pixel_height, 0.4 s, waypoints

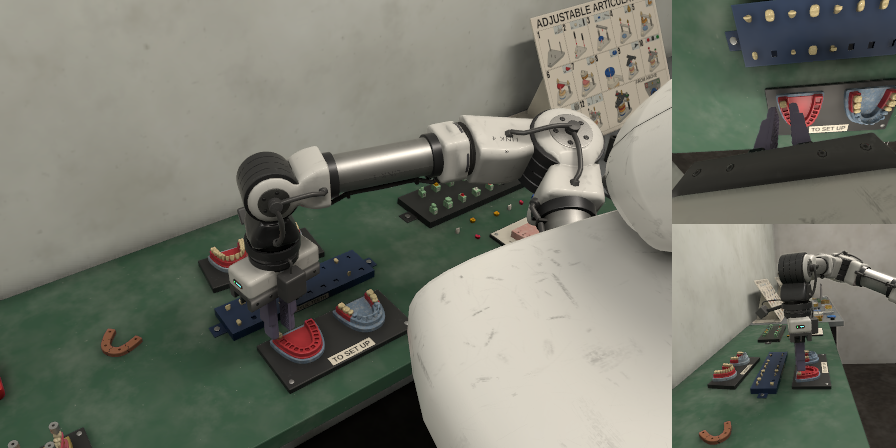R -84 634 627, 0 100 0, 74 1 67, 16. Base. Camera 689, -1 60 80, 100 1 0

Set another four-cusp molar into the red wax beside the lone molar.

R280305062500443500499
